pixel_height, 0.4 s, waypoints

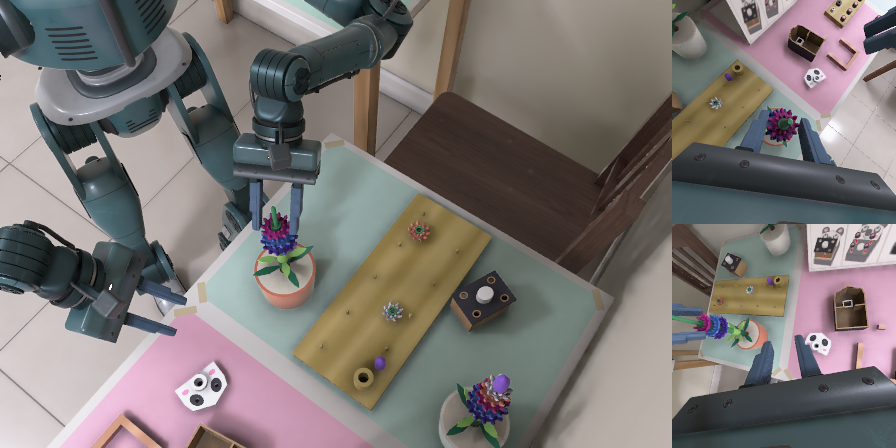R -229 816 319, 61 79 0, -27 21 -94, 30. L -99 826 459, -8 83 -56, -99 0 15, 42. Camera 1041, -2 88 48, 100 2 0

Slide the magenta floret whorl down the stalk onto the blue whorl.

R169313225 L275222215500500500511
